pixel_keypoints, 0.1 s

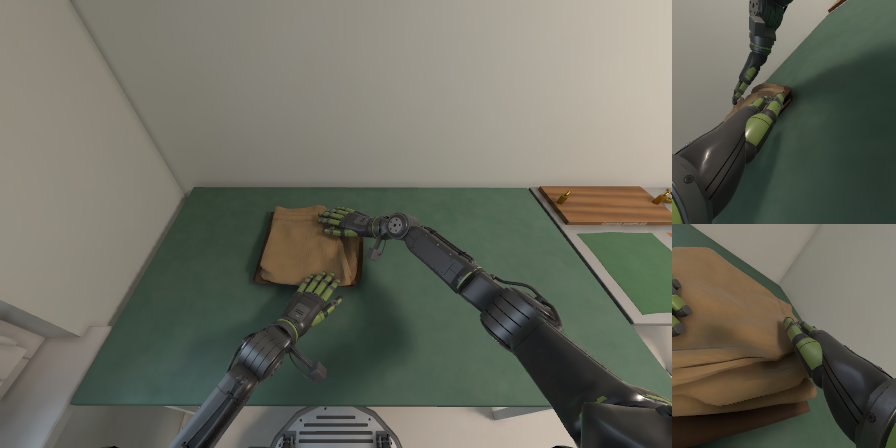R 24 50 798, -26 49 83, -78 -61 12, 27, tips 55 104 74, 28 140 100, 5 153 103, -18 142 100, -40 123 85. L -45 236 667, 15 41 90, -45 84 -31, 30, tips 56 -104 74, 27 -143 96, 5 -153 101, -18 -145 97, -40 -123 85. Base. Head 0 48. Camera 1408, 0 -67 -74

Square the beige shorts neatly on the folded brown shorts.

R519486480514525481500508483t500500500i499503497m500500500r500502497l500500500 L471625504478645504485623501t501500500i500500500m501503503r499501501l500500500 B500500500
